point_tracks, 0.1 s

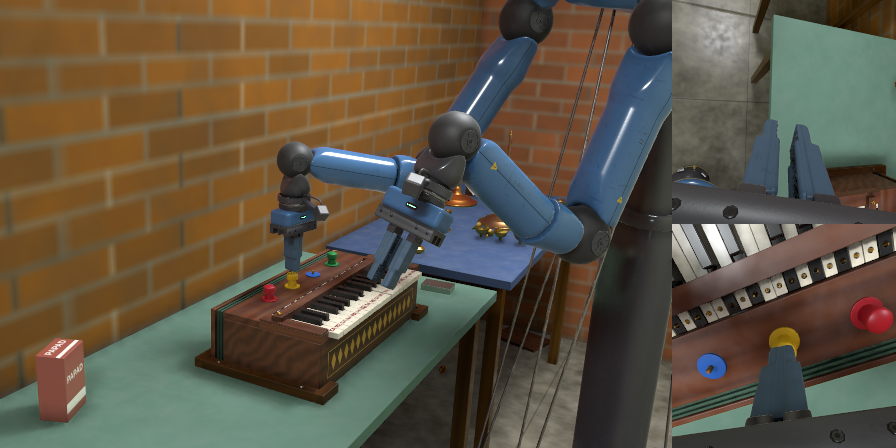R -92 85 1567, -4 96 27, -62 19 -76, 0. L 68 75 1063, -45 89 3, -77 -41 48, 15. Base. Camera 677, 4 -96 -27
0: (293.0, 208.2, 1.535)
1: (294.8, 261.9, 1.575)
2: (288.6, 264.1, 1.559)
10: (420.7, 201.0, 1.060)
11: (373.0, 270.2, 1.071)
12: (392.4, 280.9, 1.054)
base: (0.000, 0.000, 0.000)

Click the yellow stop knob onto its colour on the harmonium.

0: (293.2, 211.2, 1.536)
1: (294.9, 264.9, 1.576)
2: (288.7, 267.1, 1.560)
10: (420.8, 201.1, 1.060)
11: (373.1, 270.3, 1.071)
12: (392.4, 280.9, 1.054)
